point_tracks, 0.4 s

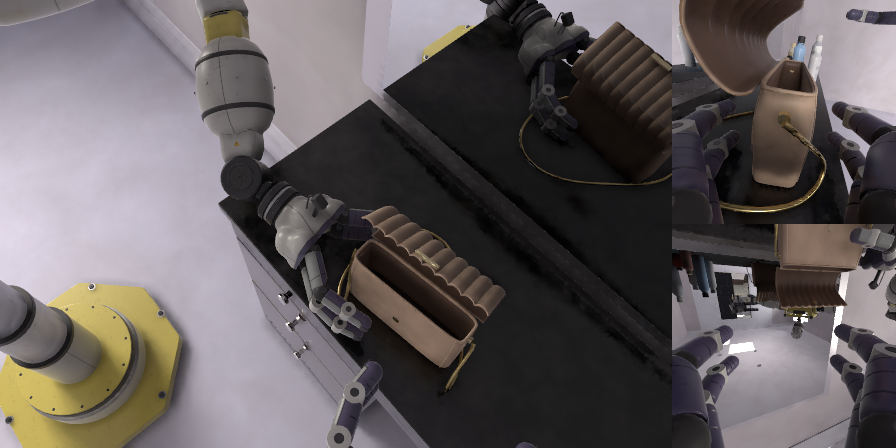R 126 243 664, 47 -76 45, -88 -42 23, 169, tips 29 -98 235, 29 97 235, -29 98 235, -29 -97 235. L 91 118 1011, 78 61 -15, -59 65 -47, 160, tips 29 93 235, 29 -93 235, -29 -93 234, -29 93 234. Camera 1018, 0 -46 -89
0: (396.5, 521.8, 0.610)
1: (512.3, 462.9, 0.643)
2: (368.7, 385.3, 0.686)
3: (0.029, -0.098, 0.235)
4: (0.029, 0.097, 0.235)
5: (-0.029, 0.098, 0.235)
6: (-0.029, -0.097, 0.235)
10: (333.7, 246.7, 1.029)
11: (356.2, 322.3, 0.969)
12: (410.0, 253.4, 1.053)
13: (0.029, 0.093, 0.235)
14: (0.029, -0.093, 0.235)
15: (-0.029, -0.093, 0.234)
16: (-0.029, 0.093, 0.234)

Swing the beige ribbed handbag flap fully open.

0: (396.5, 521.6, 0.610)
1: (512.6, 463.0, 0.643)
2: (368.4, 385.0, 0.686)
10: (303.2, 226.7, 1.034)
11: (323.9, 300.6, 0.974)
12: (379.9, 233.8, 1.058)
13: (0.029, 0.093, 0.234)
15: (-0.029, -0.093, 0.235)
16: (-0.029, 0.093, 0.235)
